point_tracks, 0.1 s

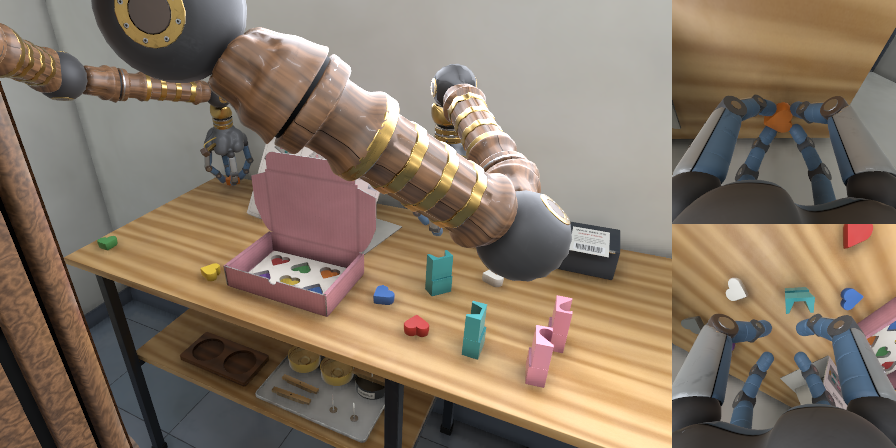R 231 -8 1019, 4 88 47, -87 -20 44, 55, tips 0 -38 179, 37 0 179, 0 37 179, -37 0 179. L -342 -156 1545, -1 79 61, -92 24 -32, 36, tips 0 26 179, 28 0 178, 1 -30 179, -27 0 179. Base. Camera 1425, -4 -88 -47
0: (446.4, 167.0, 0.963)
1: (459.8, 222.9, 1.002)
2: (425.7, 216.1, 1.036)
3: (0.000, -0.038, 0.179)
4: (0.037, 0.000, 0.179)
5: (0.000, 0.037, 0.179)
6: (-0.037, 0.000, 0.179)
10: (225.1, 142.2, 1.471)
11: (221.4, 176.9, 1.536)
12: (238.4, 173.3, 1.554)
13: (0.000, 0.026, 0.179)
14: (0.028, 0.000, 0.178)
15: (0.001, -0.030, 0.179)
16: (-0.027, 0.000, 0.179)
base: (0.000, 0.000, 0.000)

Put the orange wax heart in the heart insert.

0: (446.3, 167.0, 0.963)
1: (459.8, 222.8, 1.002)
2: (425.5, 216.1, 1.036)
3: (0.000, -0.037, 0.178)
4: (0.038, 0.000, 0.179)
5: (0.000, 0.038, 0.179)
6: (-0.038, 0.000, 0.179)
10: (221.5, 142.6, 1.420)
11: (220.7, 177.8, 1.488)
12: (233.8, 175.5, 1.499)
13: (0.000, 0.015, 0.174)
14: (0.013, 0.000, 0.171)
15: (0.000, -0.013, 0.171)
16: (-0.013, -0.001, 0.172)
